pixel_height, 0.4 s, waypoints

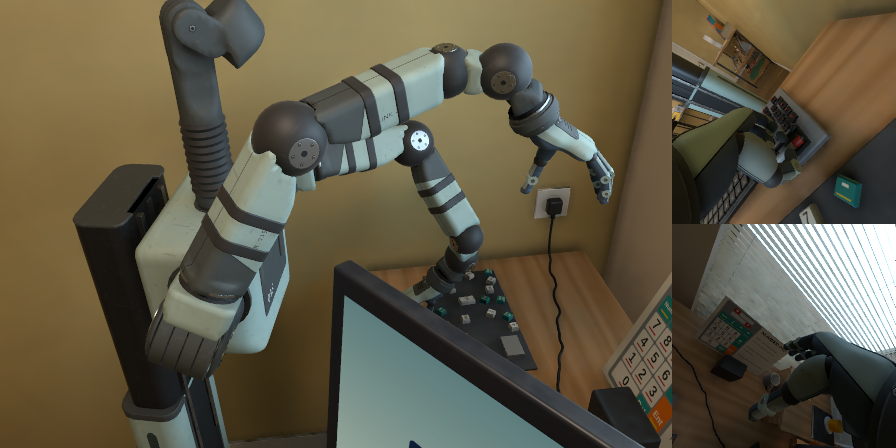R 291 501 801, 0 100 0, 99 0 -16, 81, tips 13 -10 103, 18 89 104, 3 90 105, -11 90 102. L 123 1044 1143, 1 100 1, 100 -1 6, 6, tips 15 -26 90, 15 -51 92, 5 -37 54, -8 -35 47. Base. Camera 1065, -3 56 83, 100 6 0

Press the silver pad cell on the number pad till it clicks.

L415315029500500500494t500495500i500506500m500501508r500502509
